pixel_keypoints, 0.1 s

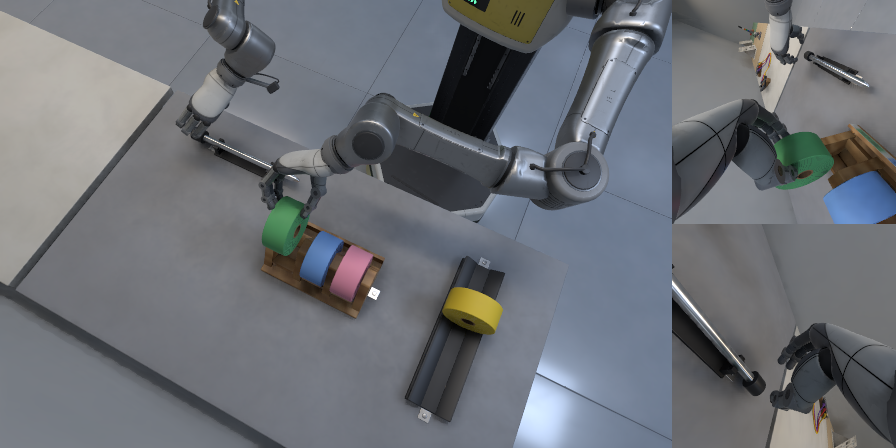R -322 -244 1019, -55 13 83, -45 79 -42, 43, tips 14 21 134, 25 80 135, 6 81 135, -11 82 131. L -85 -37 824, -26 77 58, 89 42 -17, 42, tips 14 -22 134, 25 -80 136, 7 -80 136, -11 -80 131. Base. Camera 1734, 1 -38 -92

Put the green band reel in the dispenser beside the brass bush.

R380319500371333499357358502t500500500i500500500m500500500r500500500 L469390500466479501445463498t502463487i498521495m499513496r500505499 B500500500
